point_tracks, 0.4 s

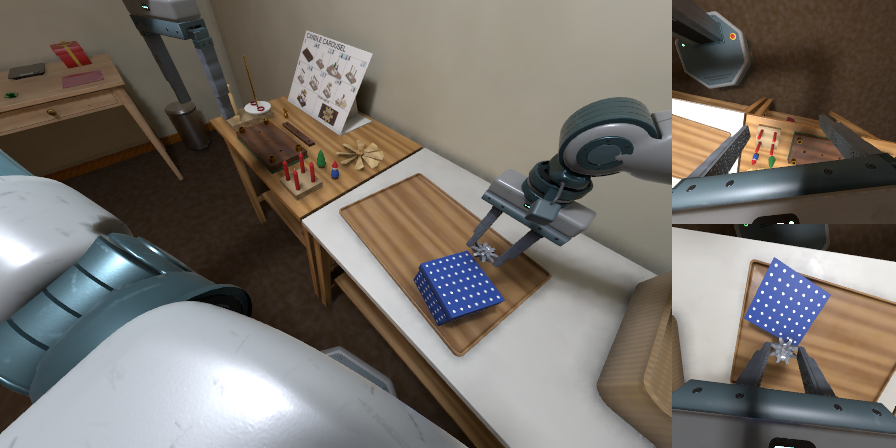R 316 55 470, 0 61 79, -62 -62 48, 49. L -280 -256 476, 0 62 79, -86 -40 31, 128. Base. Camera 525, 0 -61 -79
0: (523.2, 212.4, 0.375)
1: (501.5, 260.9, 0.454)
2: (470.3, 238.4, 0.487)
10: (170.7, 29.4, 0.382)
11: (180.9, 94.9, 0.499)
12: (228.0, 111.1, 0.453)
base: (0.000, 0.000, 0.000)

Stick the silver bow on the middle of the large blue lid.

0: (503.1, 239.5, 0.347)
1: (481.1, 284.8, 0.428)
2: (453.7, 262.6, 0.456)
10: (170.7, 29.3, 0.381)
11: (181.0, 94.8, 0.499)
12: (228.2, 111.1, 0.453)
